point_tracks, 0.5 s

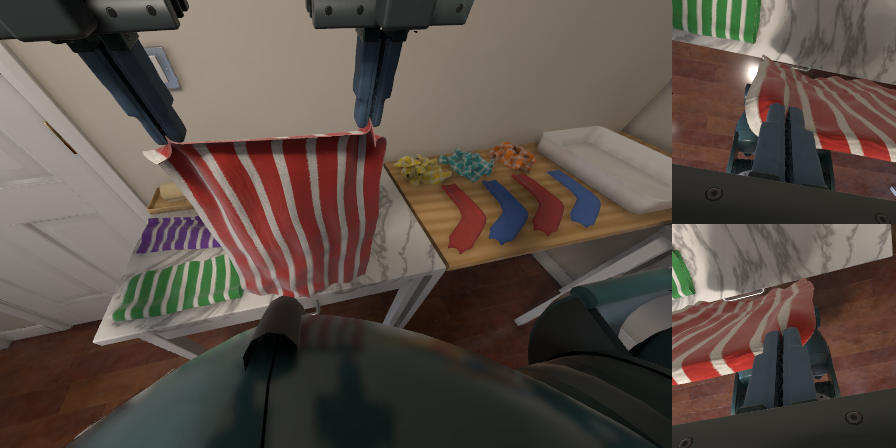R 33 -115 229, -3 56 83, 98 -15 14, 2. L -156 -89 205, -1 55 84, 98 -16 11, 2. Base. Head -11 49. Camera 1354, 0 -66 -75
0: (398.8, -91.2, 0.130)
1: (356.7, 111.4, 0.228)
2: (377.6, 109.7, 0.231)
10: (1.7, -109.3, 0.104)
11: (177.2, 124.4, 0.206)
12: (151.4, 127.1, 0.203)
base: (0.000, 0.000, 0.000)
head: (-0.200, 0.851)

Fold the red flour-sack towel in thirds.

0: (405.2, -76.4, 0.123)
1: (360.5, 127.7, 0.220)
2: (383.8, 125.2, 0.223)
10: (-14.1, -92.6, 0.097)
11: (173.4, 143.1, 0.197)
12: (145.2, 145.9, 0.194)
